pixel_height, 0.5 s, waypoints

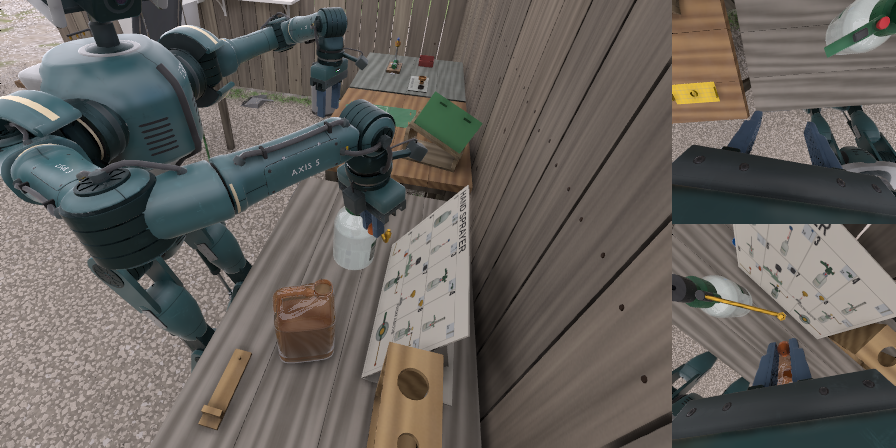R 81 414 447, 16 98 14, 62 1 -78, 16. L -8 400 910, -2 100 1, -52 0 -85, 59. Base. Camera 746, 2 68 74, 100 -3 0

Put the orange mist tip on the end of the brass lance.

R396215329500483499484 L327107346500501499500 B500500500
